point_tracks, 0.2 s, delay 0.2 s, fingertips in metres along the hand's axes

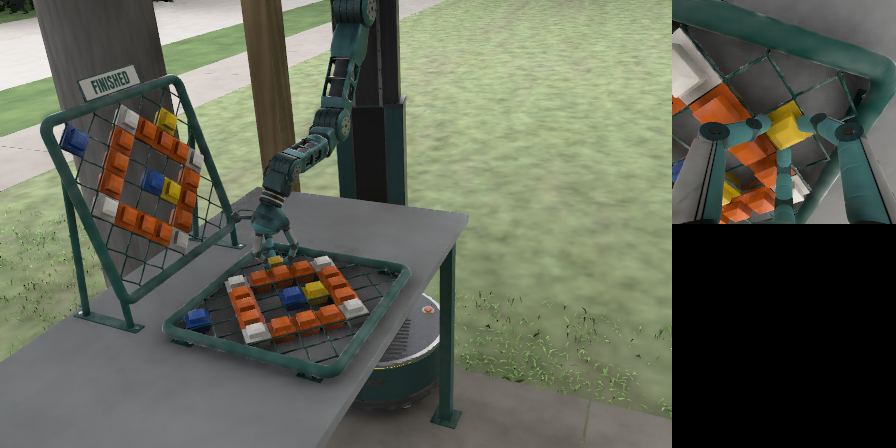R -158 93 1595, 7 90 43, 66 -37 66, 36, tips 0 -26 151, 22 13 151, -24 14 151. Base. Camera 803, -7 -90 -43
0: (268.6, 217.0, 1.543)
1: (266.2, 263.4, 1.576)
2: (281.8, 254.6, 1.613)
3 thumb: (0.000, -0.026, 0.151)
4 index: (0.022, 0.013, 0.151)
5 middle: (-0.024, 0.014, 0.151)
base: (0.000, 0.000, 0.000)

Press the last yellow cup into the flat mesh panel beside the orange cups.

0: (267.9, 214.0, 1.539)
1: (265.1, 260.7, 1.572)
2: (281.3, 251.7, 1.610)
3 thumb: (0.000, -0.027, 0.151)
4 index: (0.023, 0.013, 0.151)
5 middle: (-0.025, 0.014, 0.151)
